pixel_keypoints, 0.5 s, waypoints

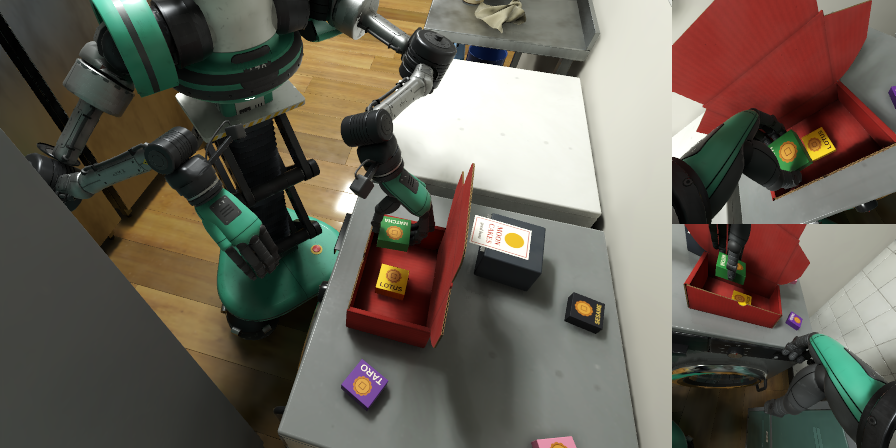R -148 44 712, 5 56 83, 75 53 -40, 78, tips 15 0 125, 21 93 125, 4 93 126, -13 94 121, -27 94 108. L 115 17 737, -15 63 76, -96 -28 5, 53, tips 15 -8 124, 21 -77 125, 4 -76 125, -13 -75 122, -28 -90 109. Base. Camera 720, 0 -61 -79

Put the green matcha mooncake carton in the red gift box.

R401476501402514499436556502i500500500m500500500r500500500l500501500 L576526405539580418571596417t500485499i500509499m500506499r500502500l500500500 B500500500
